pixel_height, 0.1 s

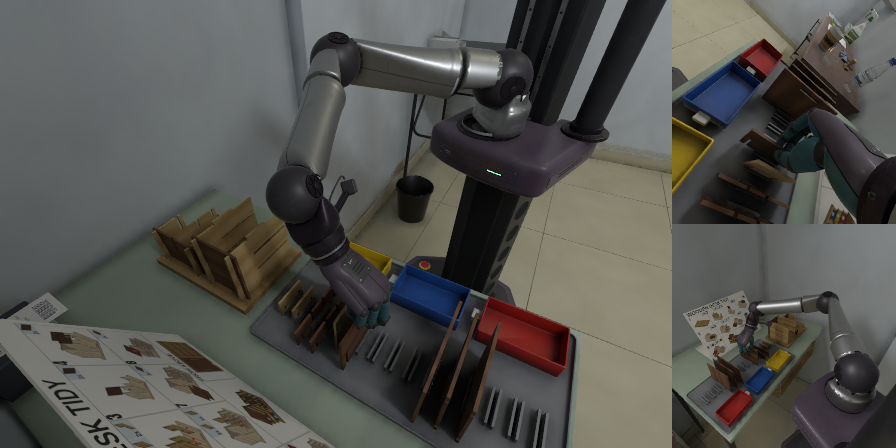R 24 472 318, -6 100 3, 85 7 -53, 0, tips 15 40 124, 21 56 125, 4 55 124, -10 40 66, -21 39 60. Base. Camera 558, -3 66 75, 100 5 0

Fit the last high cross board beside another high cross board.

R363293133500500500499t501513495i500495498m500494497r500500500l499500500 B500500500
